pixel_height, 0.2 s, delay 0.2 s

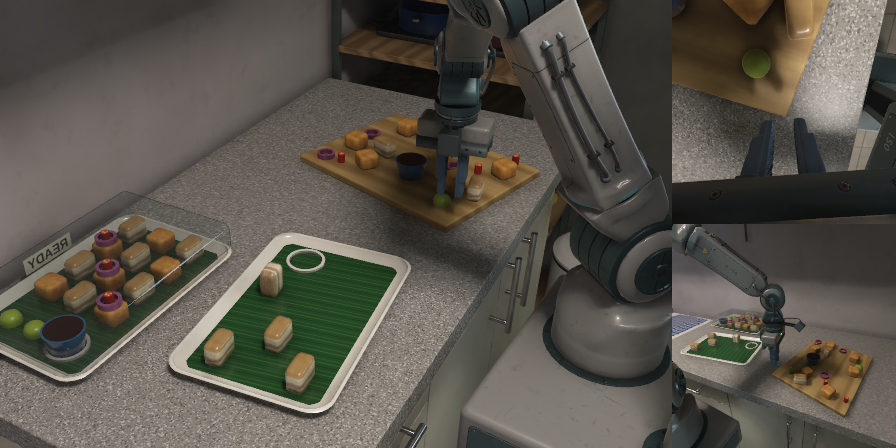R 184 601 1063, 1 100 0, 93 -1 -37, 18. Camera 682, 0 53 85, 100 0 0

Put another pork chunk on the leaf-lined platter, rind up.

R454182081500499500515
